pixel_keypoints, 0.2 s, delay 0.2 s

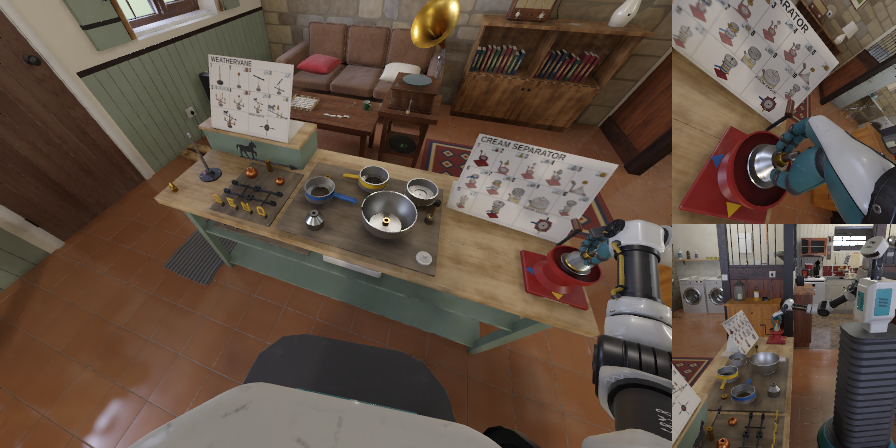R 725 90 655, 11 62 78, 49 -71 50, 29, tips 15 24 125, 24 68 125, 6 69 125, -10 43 56, -22 42 51. Base. Camera 733, -1 -62 -79

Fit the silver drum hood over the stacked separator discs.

R797484435758540437755514453t500492500i500509500m500508500r500497506l500498504 B500500500
